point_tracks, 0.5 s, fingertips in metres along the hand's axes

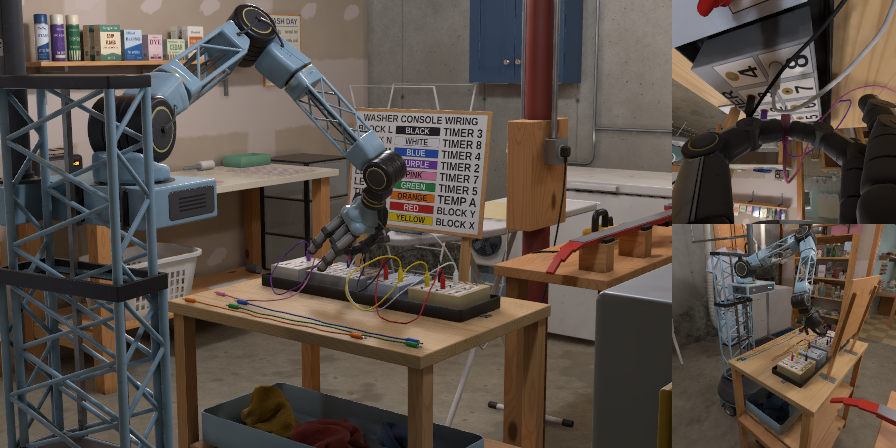R 37 74 2587, -29 72 64, -86 9 -50, 4, tips 0 -12 159, 30 94 177, 0 15 161, -30 94 176. Base. Camera 607, -1 -99 -16
0: (363.8, 218.0, 2.510)
1: (353.5, 251.2, 2.593)
2: (345.6, 252.2, 2.581)
3 thumb: (0.000, -0.012, 0.159)
4 index: (0.030, 0.094, 0.177)
5 middle: (0.000, 0.015, 0.161)
6 ring: (-0.030, 0.094, 0.176)
base: (0.000, 0.000, 0.000)

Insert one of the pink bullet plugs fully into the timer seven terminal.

0: (363.4, 219.7, 2.510)
1: (352.5, 252.9, 2.592)
2: (345.8, 253.8, 2.582)
3 thumb: (0.000, -0.001, 0.151)
4 index: (0.030, 0.089, 0.179)
5 middle: (0.000, -0.004, 0.150)
6 ring: (-0.030, 0.089, 0.179)
